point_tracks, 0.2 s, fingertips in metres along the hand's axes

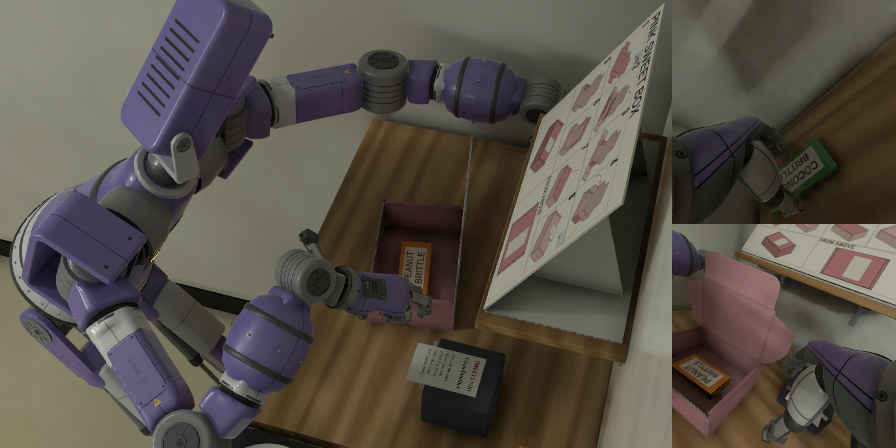R 90 138 1676, 16 46 87, 98 -12 -12, 78, tips 15 0 125, 23 94 126, 6 94 126, -10 40 66. L 481 -83 2005, 8 55 83, -96 -17 21, 66, tips 15 -6 125, 24 -87 126, 6 -86 126, -10 -40 66. Base. Camera 2304, -4 -68 -73
0: (381.3, 278.4, 1.571)
1: (360.5, 312.6, 1.682)
2: (421.3, 305.7, 1.670)
3 thumb: (0.015, 0.000, 0.125)
4 index: (0.023, 0.094, 0.126)
5 middle: (0.006, 0.094, 0.126)
6 ring: (-0.010, 0.040, 0.066)
10: (593.1, 141.3, 1.905)
11: (563.0, 176.1, 2.014)
12: (608.2, 183.3, 1.996)
13 thumb: (0.015, -0.006, 0.125)
14 index: (0.024, -0.087, 0.126)
15 middle: (0.006, -0.086, 0.126)
16 ring: (-0.010, -0.040, 0.066)
base: (0.000, 0.000, 0.000)

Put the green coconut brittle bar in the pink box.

0: (381.4, 278.4, 1.571)
1: (360.4, 312.7, 1.682)
2: (421.4, 305.7, 1.670)
3 thumb: (0.015, 0.001, 0.125)
6 ring: (-0.010, 0.040, 0.065)
10: (591.9, 147.7, 1.915)
11: (563.7, 182.4, 2.023)
12: (605.5, 189.1, 2.006)
13 thumb: (0.015, -0.009, 0.125)
14 index: (0.024, -0.083, 0.126)
15 middle: (0.006, -0.081, 0.126)
